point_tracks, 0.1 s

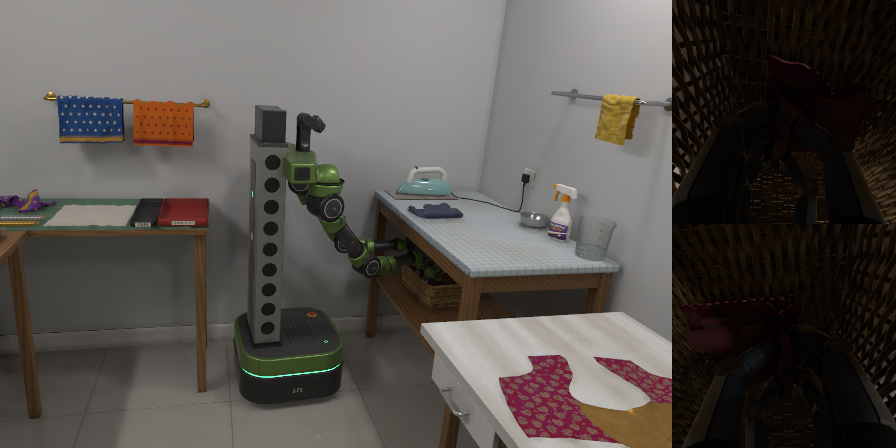R 472 336 2598, -8 88 46, -96 6 -29, 0, tips 0 -7 145, 12 7 147, -12 9 147. L 455 317 2656, 2 99 14, 95 -7 32, 0, tips 0 6 145, 12 -8 146, -12 -8 147. Base. Camera 1478, 6 -95 -30
0: (432.7, 269.7, 2.542)
1: (430.6, 289.7, 2.600)
2: (427.0, 290.1, 2.595)
3: (0.000, -0.007, 0.145)
4: (0.012, 0.007, 0.147)
5: (-0.012, 0.009, 0.147)
10: (423.5, 261.9, 2.639)
11: (425.2, 284.5, 2.659)
12: (421.7, 284.9, 2.653)
13: (0.000, 0.006, 0.145)
14: (0.012, -0.008, 0.146)
15: (-0.012, -0.008, 0.147)
base: (0.000, 0.000, 0.000)

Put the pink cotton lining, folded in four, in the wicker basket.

0: (432.6, 270.1, 2.543)
1: (430.0, 290.1, 2.600)
2: (426.5, 290.4, 2.595)
3: (0.000, 0.003, 0.140)
4: (0.012, -0.001, 0.143)
5: (-0.012, -0.001, 0.143)
10: (423.3, 262.4, 2.640)
11: (424.6, 285.1, 2.659)
12: (421.2, 285.4, 2.653)
13: (0.000, -0.002, 0.141)
14: (0.012, 0.000, 0.143)
15: (-0.012, 0.000, 0.144)
